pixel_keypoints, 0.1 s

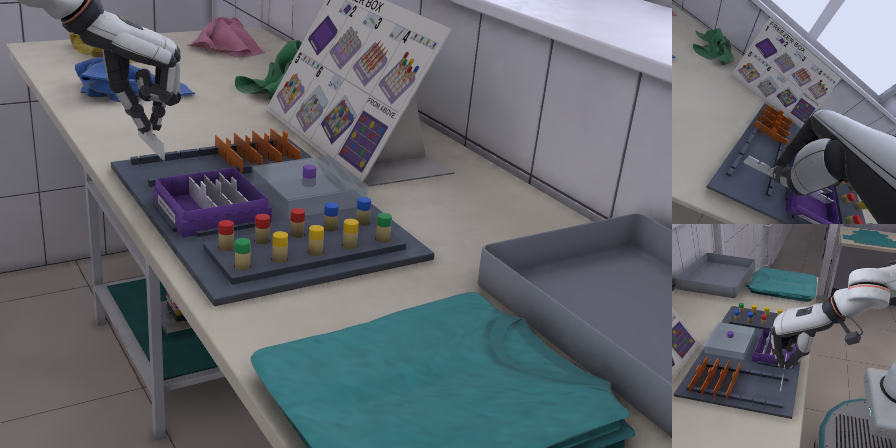R -299 -167 1425, 3 88 47, 91 -21 35, 0, tips 21 57 176, 23 74 178, 9 62 95, -14 58 84, -30 58 76. Base. Camera 1460, 5 -90 -43

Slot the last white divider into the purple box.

R316241472319355471332352471t501511496i502488495m500500496r499501497l500501498 B500500500
